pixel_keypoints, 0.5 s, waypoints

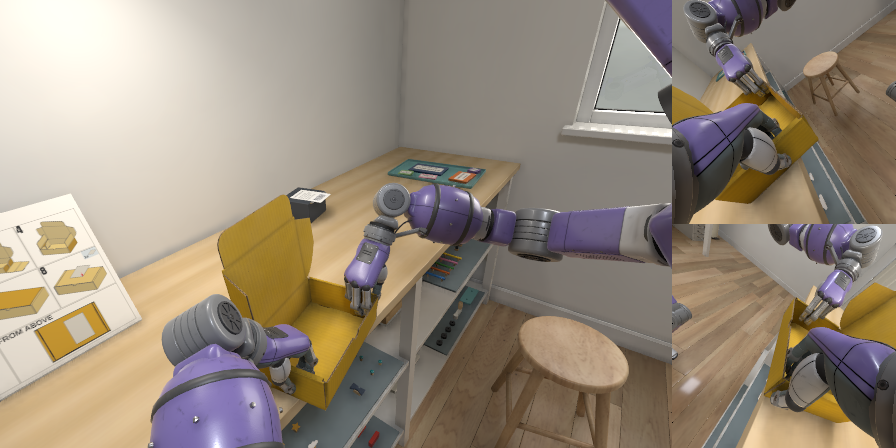R 66 172 715, 3 89 46, -59 38 -71, 16, tips 15 26 125, 24 59 127, 6 54 125, -10 41 63. L -70 259 561, 3 88 48, -61 39 -69, 5, tips 14 -46 123, 23 -68 124, 6 -64 124, -10 -44 54. Base. Camera 516, -4 -89 -45

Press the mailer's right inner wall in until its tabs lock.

R532564521535631510531639527t502519495i498489495m499493496r500500497 L449673516453763511461749504t503483493i500503499m500505498r500500501 B500500500
